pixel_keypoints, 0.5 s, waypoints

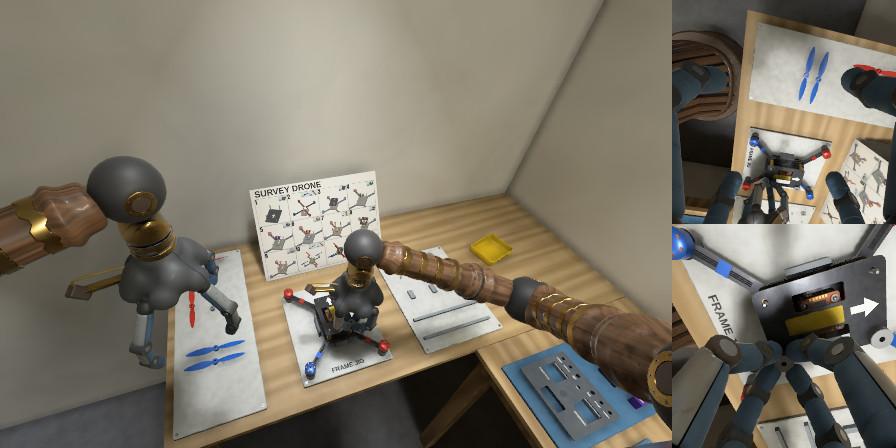R 41 259 856, -6 74 67, 66 -48 58, 15, tips 0 -16 178, 17 0 179, -1 18 178, -17 -1 179. L -271 166 584, -6 74 67, -97 -20 13, 150, tips 0 85 179, 85 0 179, 0 -85 179, -85 0 179. Base. Camera 852, 6 -73 -68

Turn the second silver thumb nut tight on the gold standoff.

R519604499507647501520638498t500498500i502500500m500502500r498500500 L332572500309618501396652500t500500500i500500500m500500500r500500500 B500500500
